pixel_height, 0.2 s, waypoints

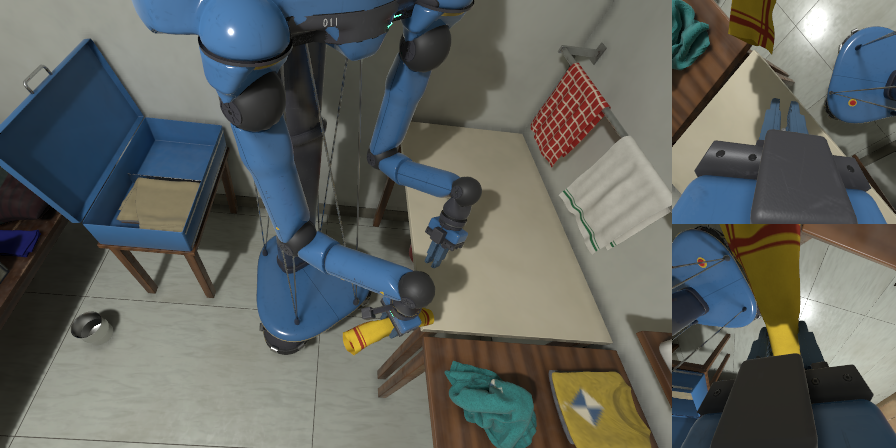R 227 838 287, 0 100 0, 41 0 -91, 38. L 360 806 465, -13 91 -40, -56 26 78, 14. Base. Camera 1215, 8 81 58, 99 -10 0

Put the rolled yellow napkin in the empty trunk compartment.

R390324377500500500496 L432260409 B500500499
